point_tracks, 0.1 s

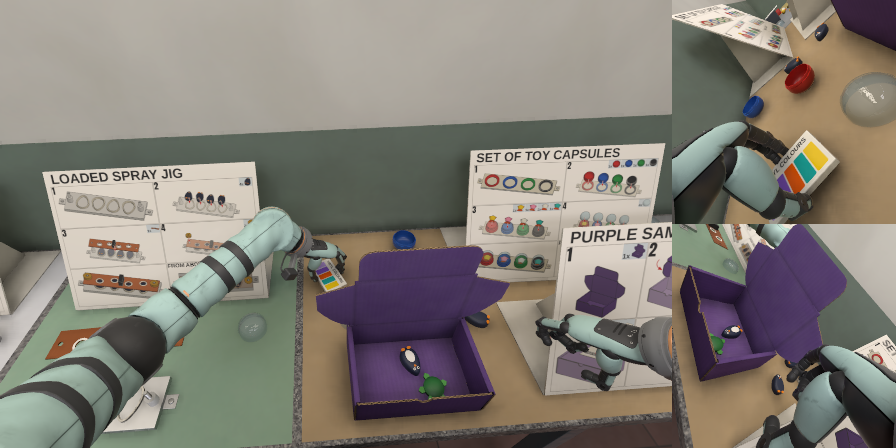R 324 193 454, 0 72 69, -55 -58 60, 28, tips 13 11 91, 13 67 92, 5 37 62. L -21 115 738, 3 73 68, -91 31 -29, 47, tips 13 -12 104, 18 -73 107, 3 -71 106. Base. Camera 1407, -2 -74 -67
0: (613.8, 315.0, 0.371)
1: (579.3, 373.4, 0.439)
2: (546.2, 345.1, 0.468)
3: (0.013, 0.011, 0.091)
4: (0.013, 0.067, 0.092)
5: (0.005, 0.037, 0.062)
10: (323.0, 236.1, 0.656)
11: (312.5, 277.8, 0.728)
12: (339.1, 267.6, 0.747)
13: (0.013, -0.012, 0.104)
14: (0.018, -0.073, 0.107)
15: (0.003, -0.071, 0.106)
base: (0.000, 0.000, 0.000)

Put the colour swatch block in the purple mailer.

0: (613.9, 315.1, 0.370)
1: (579.3, 373.4, 0.439)
2: (546.4, 345.3, 0.468)
3: (0.012, 0.011, 0.091)
5: (0.005, 0.037, 0.063)
10: (322.4, 224.6, 0.634)
11: (314.7, 267.7, 0.708)
12: (336.2, 259.6, 0.723)
13: (0.012, -0.026, 0.102)
14: (0.018, -0.072, 0.107)
15: (0.004, -0.058, 0.104)
